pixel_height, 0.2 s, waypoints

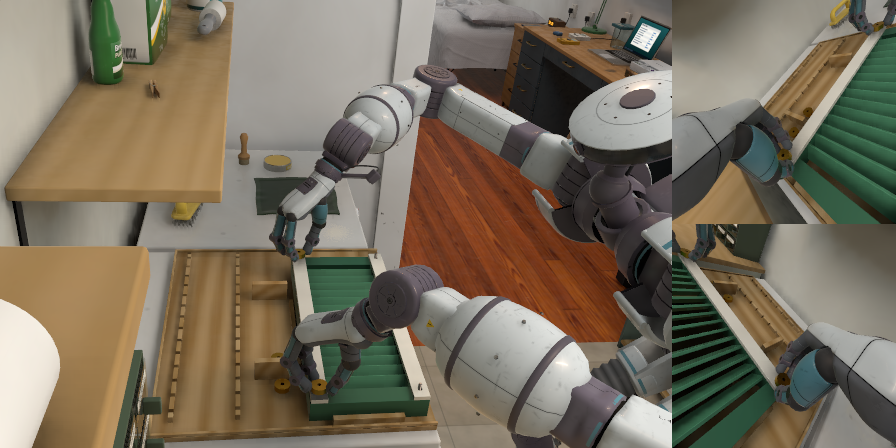R -26 745 1236, -3 100 -3, -82 -4 -57, 19, tips 20 37 153, 33 77 154, 9 77 153. L 30 744 826, -3 100 0, 93 3 -36, 18, tips 22 -39 152, 34 -76 154, 8 -79 154. Base. Camera 825, 3 48 88, 100 -7 0

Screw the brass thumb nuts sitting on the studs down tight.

R298249081500569501484t504509498i499496499m500498499 L320381081501566500485t500494498i499503499m501502499 B500500500
